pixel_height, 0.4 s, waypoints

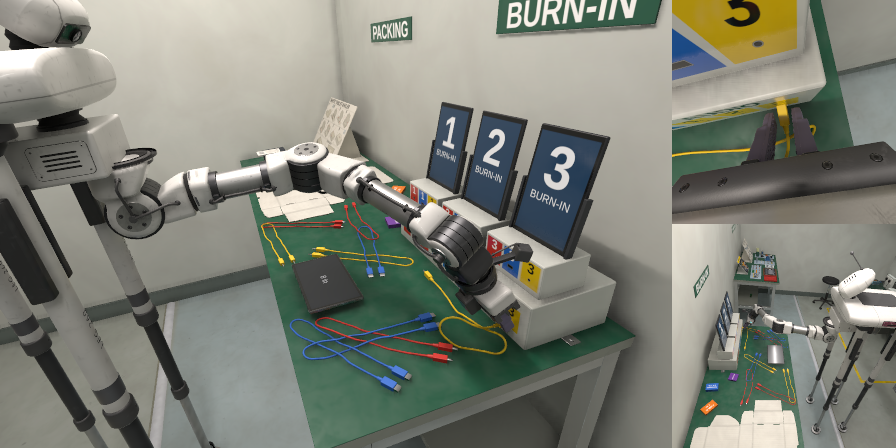R 262 496 534, 46 88 14, 29 0 -96, 21. Base. Camera 546, -4 45 89, 100 10 0

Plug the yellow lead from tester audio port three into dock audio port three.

R470286089501475499500 B500500500
